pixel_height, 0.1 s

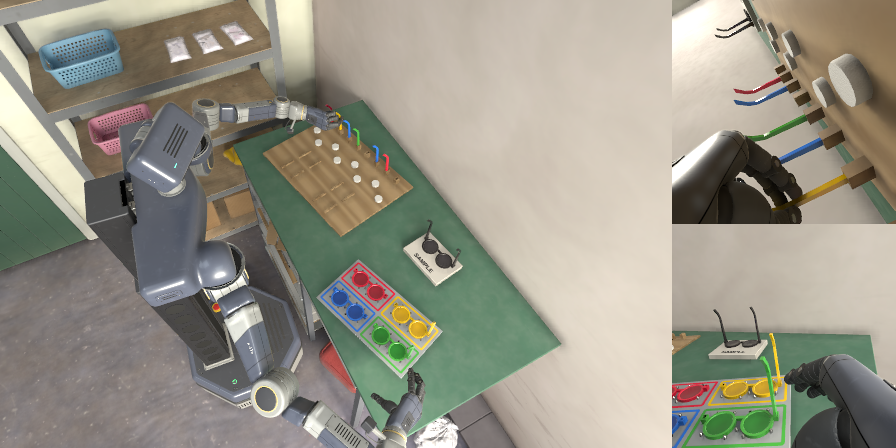R 153 1156 259, -20 66 73, 86 -24 45, 96, tips 15 -12 123, 21 106 124, 4 106 125, -13 107 122, -28 104 102. L 13 1177 1294, 84 22 49, -51 0 86, 2, tips 15 -37 124, 24 -54 126, 6 -55 125, -10 -40 65, -21 -39 59. Base. Camera 1274, 0 83 55, 100 0 0

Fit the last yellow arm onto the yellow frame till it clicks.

R393384118 L338118097500500500498t500496499i499503499m500500500r500499498l500499498 B500500500
